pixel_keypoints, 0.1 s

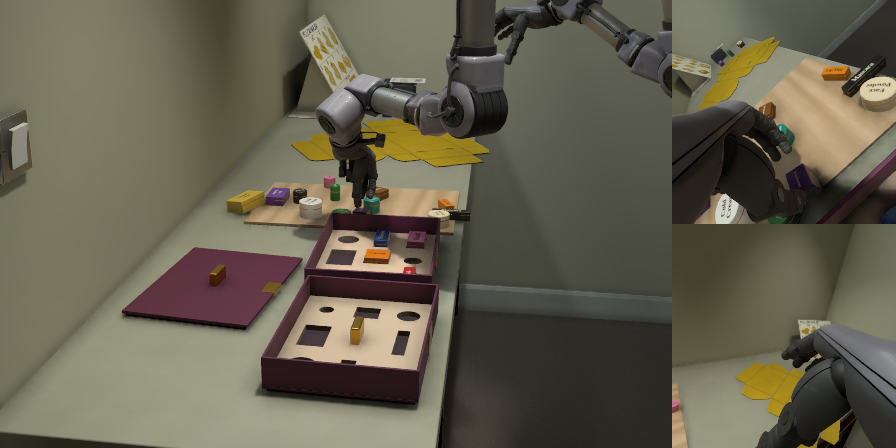R 358 -401 2162, -56 76 33, -43 -61 66, 96, tips 15 -12 123, 26 105 124, 5 106 125, -16 106 122, -40 102 103. L 55 -57 1980, 0 94 33, -32 32 -89, 43, tips 15 -18 124, 23 -76 125, 5 -76 125, -11 -40 66, -27 -37 60. Base. Camera 676, 0 -94 -33

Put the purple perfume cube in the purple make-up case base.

R690168500 L525377501521466502529454499t500500500i500500500m500500500r500501500l500500500
